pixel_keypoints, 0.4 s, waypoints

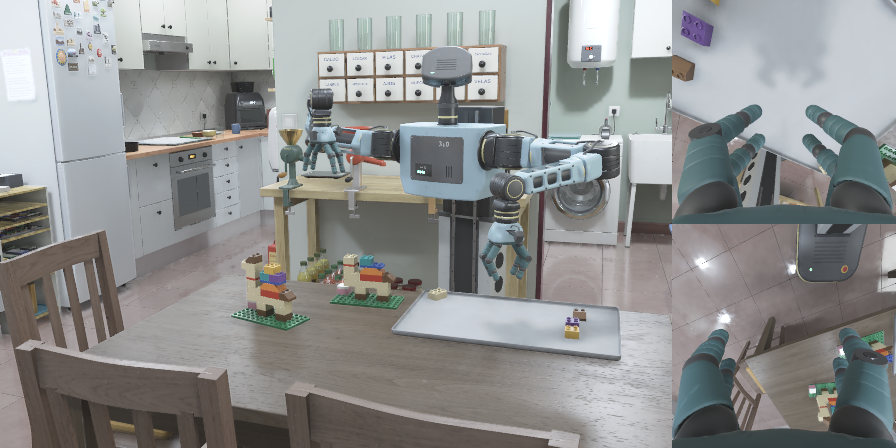R -41 -183 2195, 3 98 21, 74 12 -66, 112, tips 19 -66 131, 19 66 131, -19 66 131, -19 -66 131. L 429 124 1711, 3 98 21, -99 5 -13, 44, tips 19 30 131, 19 -31 131, -19 -30 131, -19 30 131. Camera 609, -2 -98 -21

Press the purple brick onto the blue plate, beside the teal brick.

R485360500472413500501417500t500500500i500500500m500500500r500500500 L738547467723616475748619459t500500500i500500500m500500500r500500500
